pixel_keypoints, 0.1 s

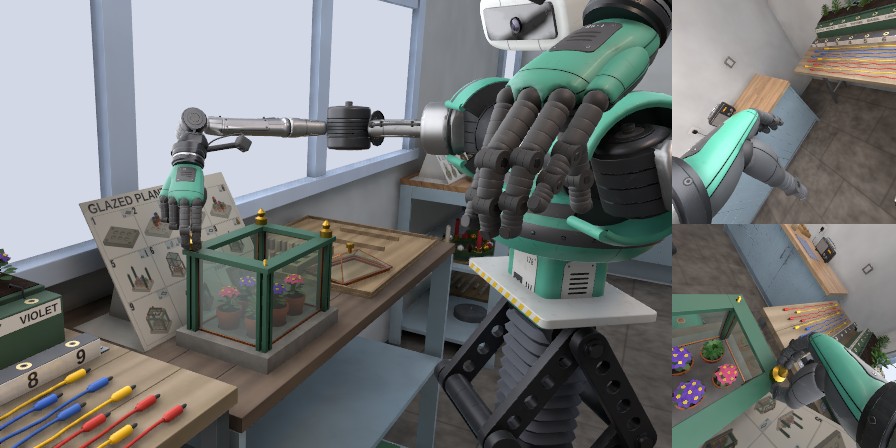R -264 29 1134, -6 96 27, 10 27 -96, 32, tips 15 24 124, 24 70 125, 6 70 125, -10 40 66, -21 39 59. L 146 -13 451, -4 97 26, 82 -12 57, 96, tips 15 12 123, 21 -106 124, 4 -106 125, -13 -107 122, -28 -104 102. Base. Camera 550, 5 -96 -26

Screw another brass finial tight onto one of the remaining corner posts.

R357428499358517496357528502t500500500i500499500m499500500r500500500l499500499 L718219499742462499643485499 B500500500
